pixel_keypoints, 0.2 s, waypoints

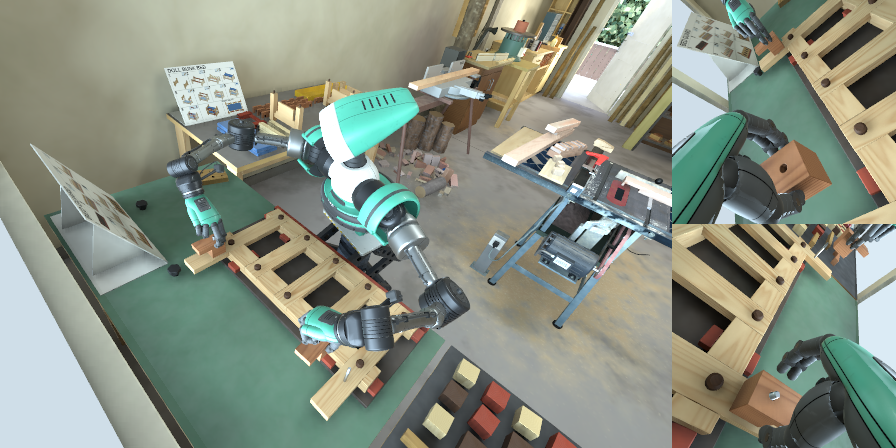R -379 37 989, -18 76 63, 72 54 -44, 59, tips 15 10 124, 24 83 125, 7 84 125, -10 40 60, -22 40 54. L -34 258 718, -18 75 64, 75 52 -40, 38, tips 15 -22 124, 24 -75 125, 6 -75 125, -10 -43 56, -22 -42 50. Base. Camera 849, 16 -74 -65

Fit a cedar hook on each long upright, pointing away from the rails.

R371451497366487501380512493t500499500i500501500m499500500r500500502l500500504 L517643490512698496498678489t502472492i499514497m500514496r500500500l501501501 B500500500
